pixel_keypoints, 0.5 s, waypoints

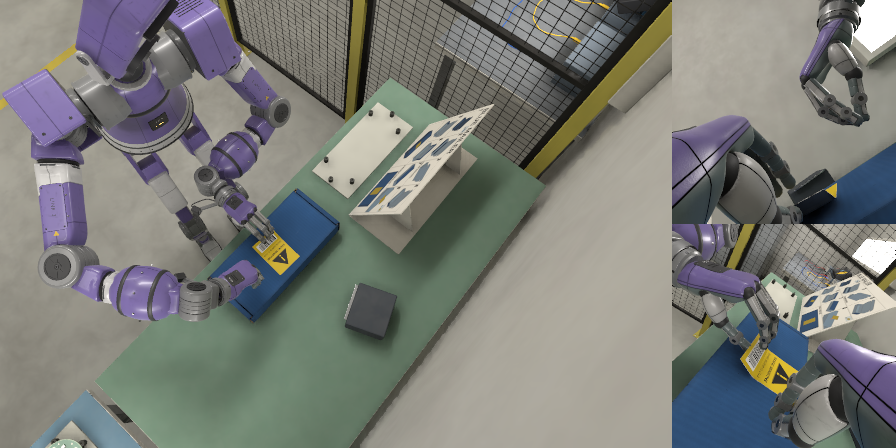R -235 146 1237, 4 30 95, 72 -67 18, 0, tips 15 43 124, 22 51 125, 4 49 124, -12 51 122. L -205 37 1308, 59 70 40, -47 -10 88, 17, tips 15 -29 124, 21 -61 125, 4 -61 125, -12 -62 122. Base. Camera 1349, 2 -34 -94

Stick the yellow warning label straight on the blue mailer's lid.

R399568500t501510497i499493497m500499500r500501500 L397474502424519500428521505t500500500i500504500m500505500r500505500 B500500500
